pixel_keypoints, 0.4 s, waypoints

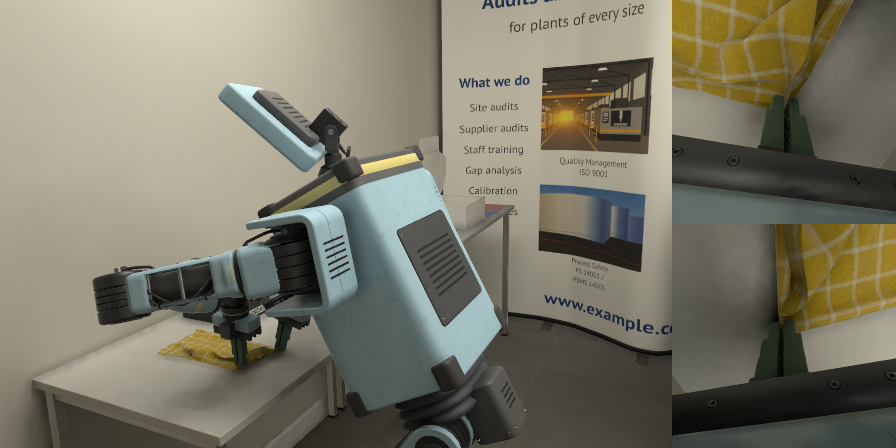R -143 314 1518, -22 95 23, -85 -31 43, 3. L -232 332 1426, 5 96 27, 86 9 -49, 3. Base. Camera 616, -4 -98 -19

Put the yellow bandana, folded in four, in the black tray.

R455616502451682500440674504 L400634500409704498399700501 B500501500
